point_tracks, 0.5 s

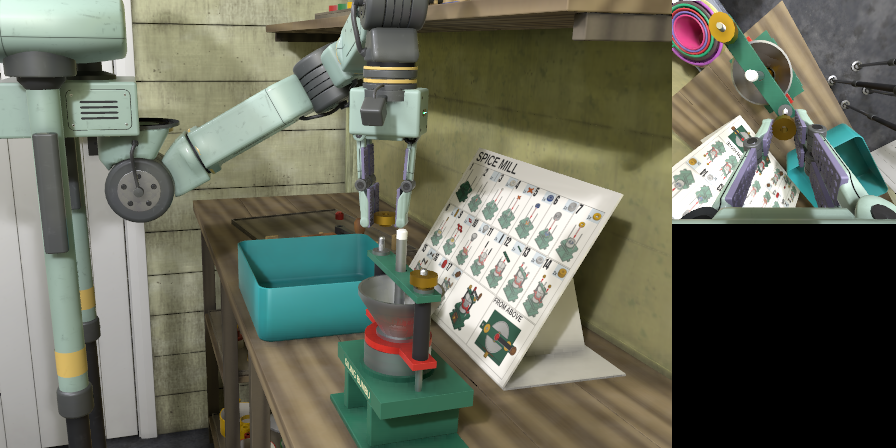R 61 -17 834, -1 97 25, -95 -9 30, 27. Base. Camera 448, 1 -97 -25
0: (388.1, 110.5, 0.804)
1: (403.5, 211.0, 0.827)
2: (366.6, 207.7, 0.841)
base: (0.000, 0.000, 0.000)

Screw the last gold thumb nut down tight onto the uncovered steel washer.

0: (385.4, 125.1, 0.801)
1: (397.2, 225.1, 0.826)
2: (367.5, 222.3, 0.837)
